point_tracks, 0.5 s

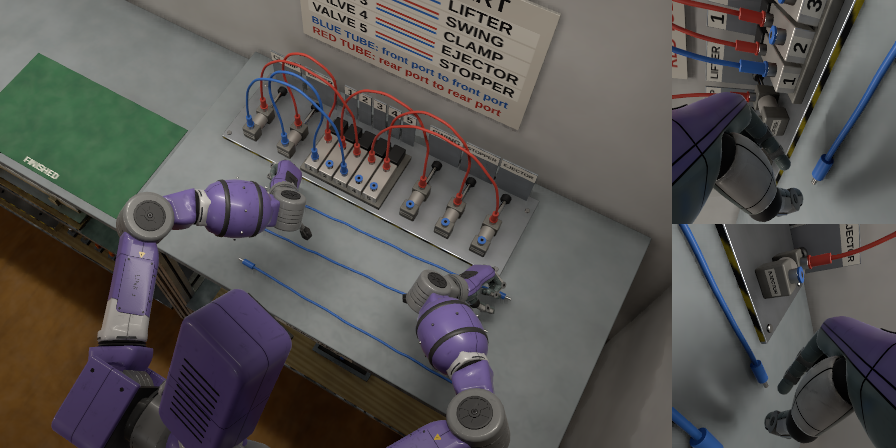R 336 165 1499, 61 60 52, 47 -80 37, 11, tips 15 29 125, 15 65 126, 7 44 74, -10 40 66. L -151 -92 1641, -57 5 82, -47 80 -38, 11, tips 15 -28 124, 15 -65 126, 6 -43 74, -10 -40 66. Base. Camera 1482, -3 -44 -90
0: (463.0, 268.5, 1.437)
1: (489.2, 306.2, 1.494)
2: (494.6, 294.1, 1.505)
3: (0.015, 0.029, 0.125)
4: (0.015, 0.065, 0.126)
5: (0.007, 0.044, 0.074)
6: (-0.010, 0.040, 0.066)
10: (297.6, 178.2, 1.542)
11: (267.3, 188.7, 1.635)
12: (274.0, 178.4, 1.646)
13: (0.015, -0.028, 0.124)
14: (0.015, -0.065, 0.126)
15: (0.006, -0.043, 0.074)
16: (-0.010, -0.040, 0.066)
base: (0.000, 0.000, 0.000)

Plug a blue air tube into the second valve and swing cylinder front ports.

0: (468.2, 259.9, 1.449)
1: (494.2, 297.2, 1.506)
2: (499.4, 285.4, 1.518)
3: (0.014, 0.029, 0.124)
6: (-0.010, 0.040, 0.065)
10: (299.7, 178.1, 1.546)
11: (269.4, 188.6, 1.639)
12: (276.0, 178.3, 1.650)
